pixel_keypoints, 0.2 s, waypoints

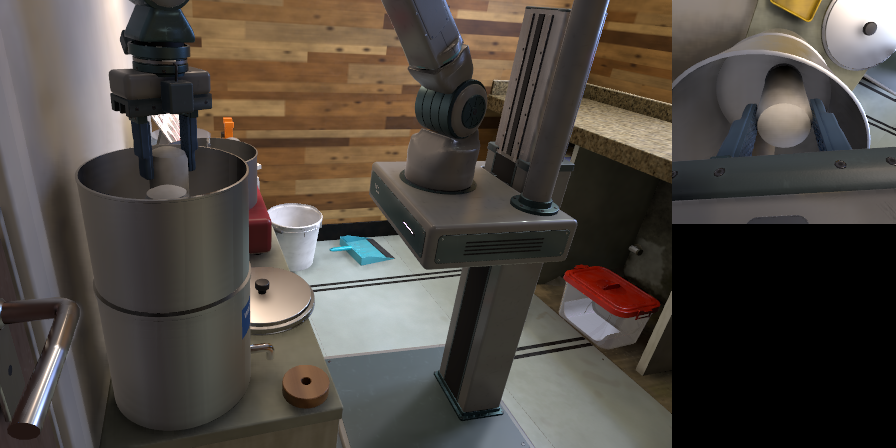R -223 -78 625, -8 90 43, 68 -26 69, 49. Camera 1252, 7 -90 -44

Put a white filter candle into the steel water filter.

R326272501312418506352406495
